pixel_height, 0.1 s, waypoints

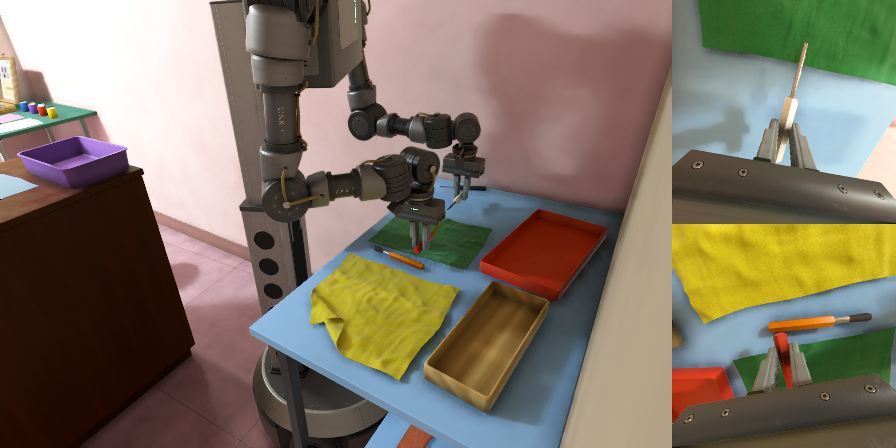R 174 564 879, 6 100 -3, -80 7 59, 16. L 345 571 1151, 1 100 0, -80 1 60, 16. Base. Camera 623, -3 49 87, 100 7 0

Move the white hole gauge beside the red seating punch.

R420242059500500500484 L451201058500500501484 B500500500
